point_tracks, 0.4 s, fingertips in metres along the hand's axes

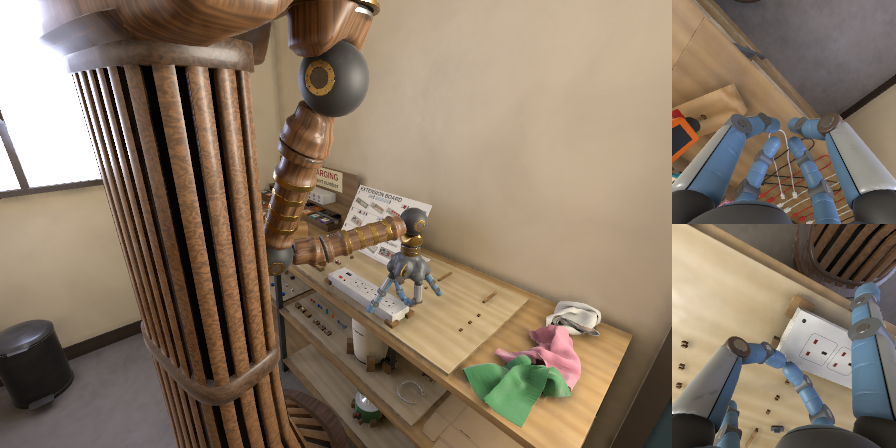R 226 254 1013, 0 93 37, -34 -35 87, 2, tips 0 -10 164, 127 0 172, 0 11 164, -131 0 170. L -439 -52 1590, 0 93 37, -76 24 -61, 24, tips 0 22 179, 21 0 179, 0 -21 179, -22 0 179. Camera 677, 0 -93 -37
0: (407.4, 268.7, 0.968)
1: (405.9, 302.7, 1.003)
2: (402.4, 298.9, 1.022)
3 thumb: (0.000, -0.010, 0.164)
4 index: (0.127, 0.000, 0.172)
5 middle: (0.000, 0.011, 0.164)
6 ring: (-0.131, 0.000, 0.170)
10: (247.0, 190.3, 1.545)
11: (245.4, 213.9, 1.576)
12: (253.3, 212.0, 1.603)
13 thumb: (0.000, 0.022, 0.179)
14 index: (0.021, 0.000, 0.179)
15 middle: (0.000, -0.021, 0.179)
16 ring: (-0.022, 0.000, 0.179)

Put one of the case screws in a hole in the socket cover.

0: (403.6, 266.0, 0.988)
1: (405.3, 301.6, 1.007)
2: (402.0, 299.0, 1.026)
3 thumb: (0.000, -0.005, 0.160)
4 index: (0.132, 0.000, 0.168)
5 middle: (0.000, 0.004, 0.159)
6 ring: (-0.132, 0.000, 0.169)
14 index: (0.021, 0.000, 0.178)
15 middle: (0.000, -0.022, 0.179)
